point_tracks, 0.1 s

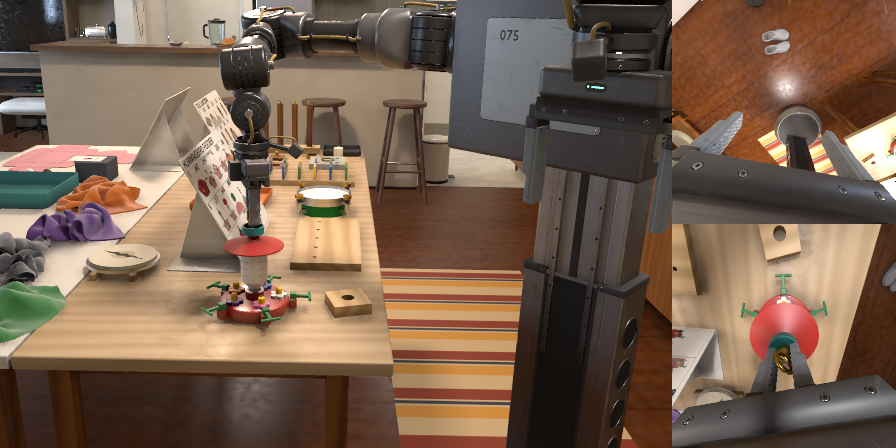R -162 -14 1320, -2 95 31, 28 30 -91, 19. L 236 -19 617, -2 95 31, -69 -23 69, 110. Base. Camera 597, 2 -95 -31
0: (251.1, 155.7, 1.283)
1: (250.7, 212.9, 1.338)
2: (254.0, 218.6, 1.302)
10: (610.0, 68.5, 0.580)
11: (528.7, 188.1, 0.662)
12: (664.1, 218.2, 0.573)
base: (0.000, 0.000, 0.000)

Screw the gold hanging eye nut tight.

0: (250.8, 156.5, 1.283)
1: (249.5, 211.6, 1.351)
2: (254.8, 221.5, 1.291)
10: (609.6, 68.6, 0.580)
11: (528.3, 188.2, 0.662)
12: (663.7, 218.3, 0.573)
